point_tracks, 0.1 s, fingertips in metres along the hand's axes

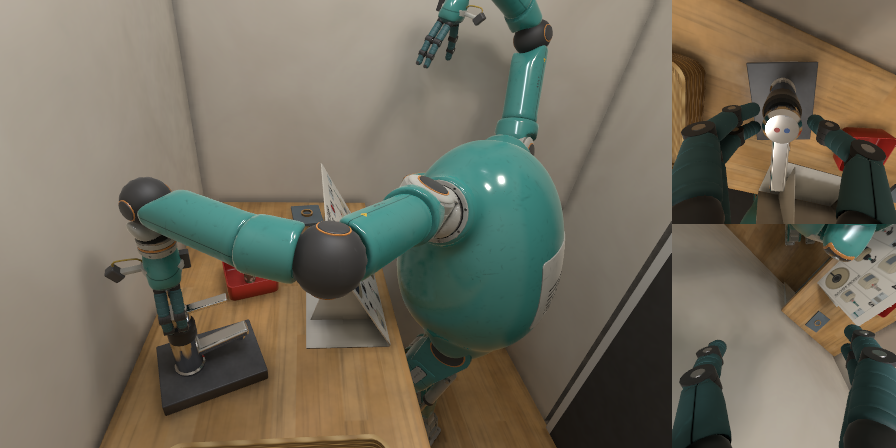R 271 -446 1011, -20 74 64, -64 40 -66, 126, tips 0 -75 146, 12 74 147, -12 74 147. L -292 162 688, -5 83 55, -37 -53 77, 52, tips 0 35 145, 12 -34 146, -12 -34 146. Base. Camera 703, 5 -84 -55
0: (454.2, 7.0, 0.935)
1: (448.1, 53.9, 1.059)
2: (423.0, 59.5, 0.963)
3 thumb: (0.000, -0.075, 0.146)
4 index: (0.012, 0.074, 0.147)
5 middle: (-0.012, 0.074, 0.147)
10: (161.4, 260.3, 0.622)
11: (173.9, 298.2, 0.716)
12: (175.7, 326.2, 0.660)
13 thumb: (0.000, 0.035, 0.145)
14 index: (0.012, -0.034, 0.146)
15 middle: (-0.012, -0.034, 0.146)
base: (0.000, 0.000, 0.000)

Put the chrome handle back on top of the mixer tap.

0: (453.9, 7.0, 0.935)
1: (447.8, 53.9, 1.060)
2: (422.7, 59.6, 0.963)
10: (159.2, 250.5, 0.611)
11: (172.1, 288.8, 0.708)
12: (174.0, 320.0, 0.646)
13 thumb: (0.000, 0.039, 0.145)
14 index: (0.012, -0.039, 0.146)
15 middle: (-0.012, -0.039, 0.146)
